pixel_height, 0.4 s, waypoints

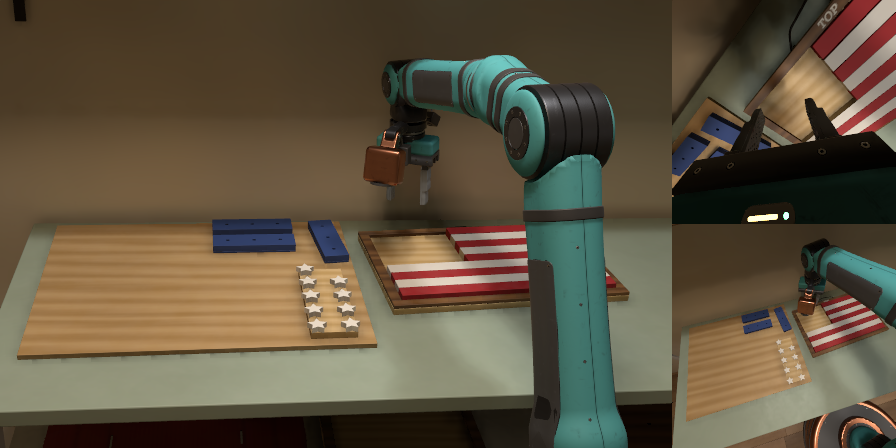R 171 716 1655, 6 100 -3, 91 -7 -41, 57. Camera 823, 2 43 90, 100 -5 0

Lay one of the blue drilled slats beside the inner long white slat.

R364198103503440507500
